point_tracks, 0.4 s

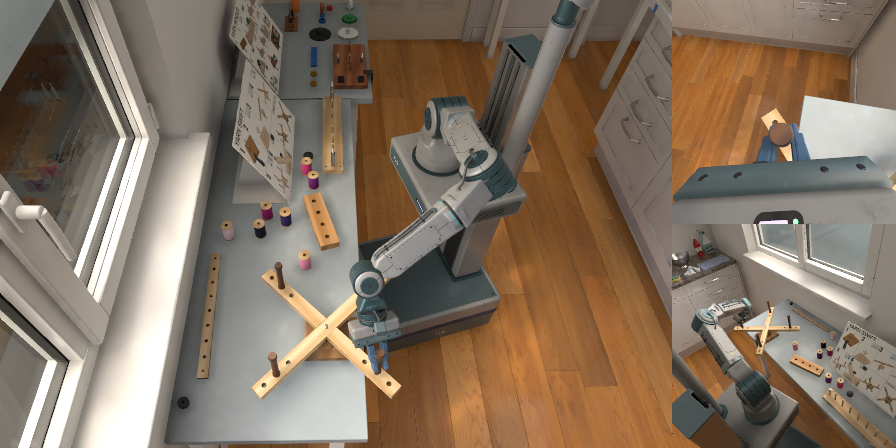R 103 332 1210, 16 94 31, -96 22 -18, 16. Base. Camera 2065, 0 -61 -79
0: (371.9, 318.8, 1.173)
1: (385.8, 361.5, 1.213)
2: (371.5, 365.6, 1.207)
base: (0.000, 0.000, 0.000)

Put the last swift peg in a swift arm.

0: (371.7, 321.7, 1.184)
1: (385.1, 363.9, 1.225)
2: (371.6, 367.8, 1.218)
